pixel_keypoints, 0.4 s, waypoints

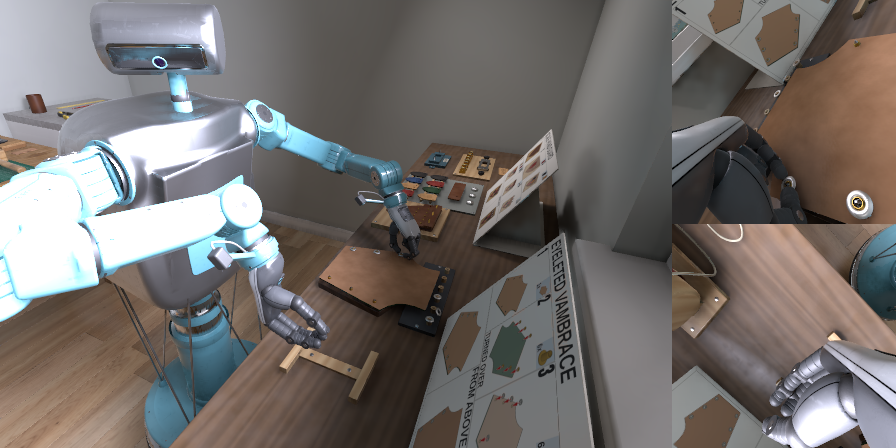R -28 164 540, 85 50 -18, -32 75 58, 12, tips 15 34 124, 21 60 125, 4 61 125. L 179 86 969, -1 87 49, -58 -40 71, 5, tips 18 -32 107, 18 -60 108, 7 -44 64. Base. Camera 569, 1 -87 -49

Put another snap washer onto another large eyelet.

R417597500485651497478671502t500500499i500500500m500500500 L570488500561542503569550497t500503500i499497500m500500500 B500500500
